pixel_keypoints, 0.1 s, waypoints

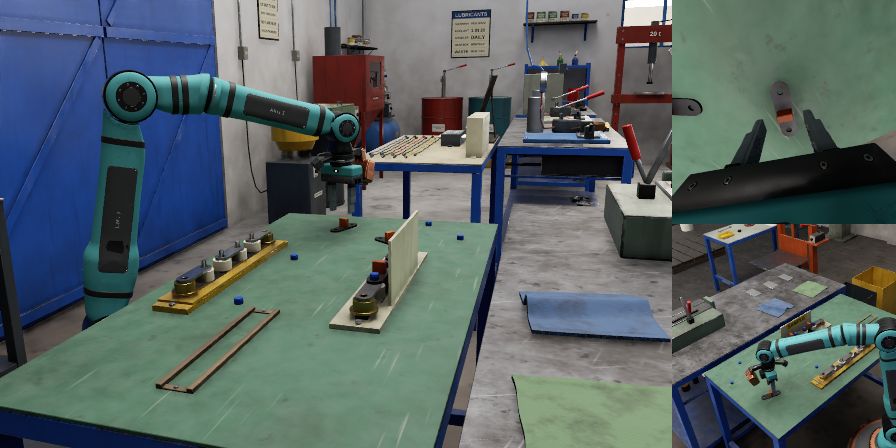R 17 -46 1734, 1 97 23, -79 -13 60, 53. Base. Camera 429, -2 -97 -24

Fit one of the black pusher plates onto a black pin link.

R506413503517478504497474504 B499499500
